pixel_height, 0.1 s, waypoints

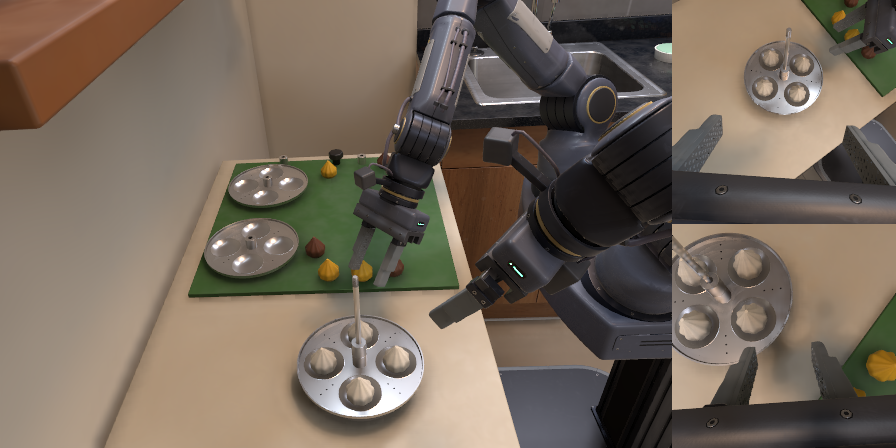R 17 551 642, -41 84 -36, -66 0 75, 49. L 121 376 410, -44 82 37, 65 0 76, 110. Base. Camera 659, -4 58 81, 100 6 0

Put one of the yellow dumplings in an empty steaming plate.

R364254099501500499500 L472281283 B500500500
